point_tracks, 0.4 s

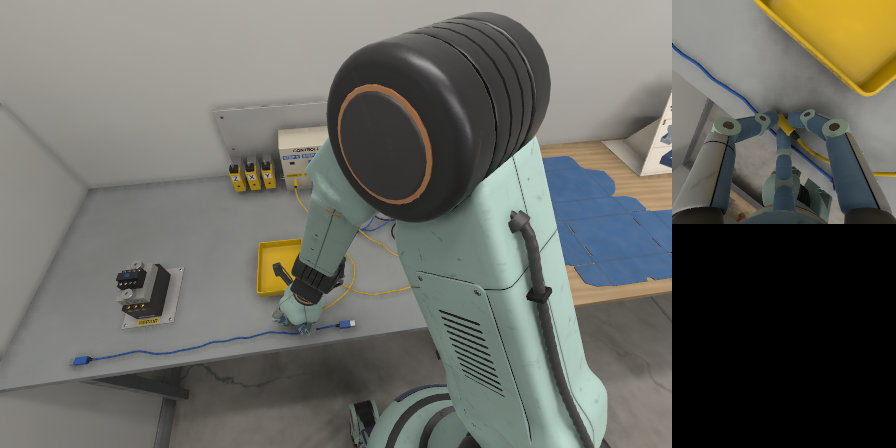R -99 230 668, -28 63 73, 93 -1 37, 13, tips 0 -16 146, 12 7 146, -12 7 146. Base. Head -8 54. Camera 1542, 0 -59 -81
0: (303.3, 297.9, 0.581)
1: (286.6, 320.7, 0.662)
2: (300.2, 318.7, 0.674)
3: (0.000, -0.016, 0.146)
4: (0.012, 0.007, 0.146)
5: (-0.012, 0.007, 0.146)
base: (0.000, 0.000, 0.000)
head: (-0.140, 0.940)

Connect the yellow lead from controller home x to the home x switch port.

0: (302.6, 297.6, 0.580)
1: (288.7, 320.2, 0.664)
2: (297.0, 319.0, 0.671)
3: (0.000, -0.010, 0.143)
4: (0.004, 0.001, 0.141)
5: (-0.002, 0.002, 0.141)
